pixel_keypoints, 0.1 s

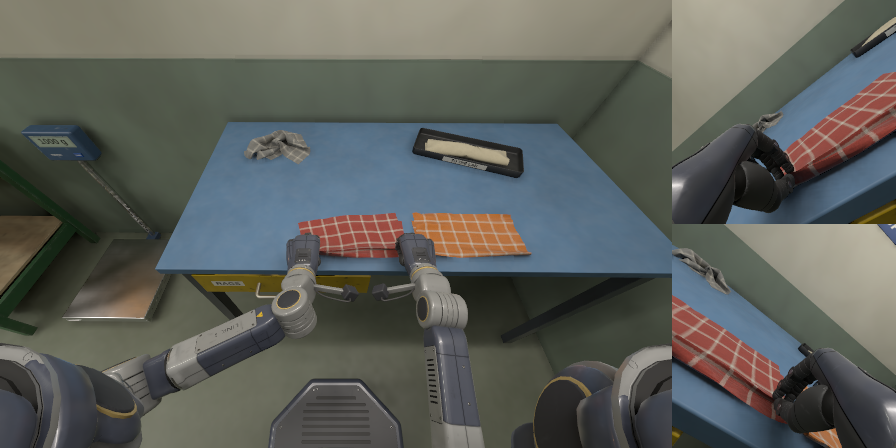R 171 71 673, 0 14 99, 0 -99 14, 0, tips 15 45 123, 21 55 126, 4 53 124, -13 50 122, -28 52 110. L -58 73 672, 0 14 99, 0 99 -14, 0, tips 16 -44 122, 21 -58 125, 4 -56 124, -13 -53 122, -27 -56 109. Base. Head 0 52. Camera 1463, 0 -61 -79

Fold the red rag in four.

R577536502t500498502i499497500m500500501r500501500l501501500 L472536503477545502477534502t501492497i499509497m500501500r500500500l500500500 B500500500
